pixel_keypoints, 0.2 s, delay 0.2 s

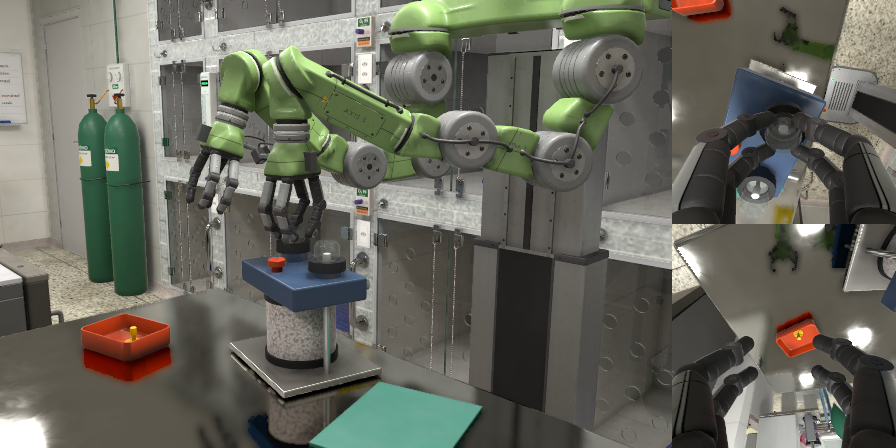R -244 -43 1170, -30 95 1, 48 16 -86, 59, tips 18 -38 147, 18 37 147, -18 38 147, -18 -37 147. L -71 12 1042, 0 98 19, 65 -15 75, 17, tips 18 16 145, 18 -17 145, -18 -16 145, -18 15 145. Base. Camera 1315, 0 -98 -19

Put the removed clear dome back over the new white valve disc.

R389374500364460502378469498t500500500i500500500m500500500r500500500 L456402500465507502448513498t500501500i500499500m500498500r500501500 B500500500
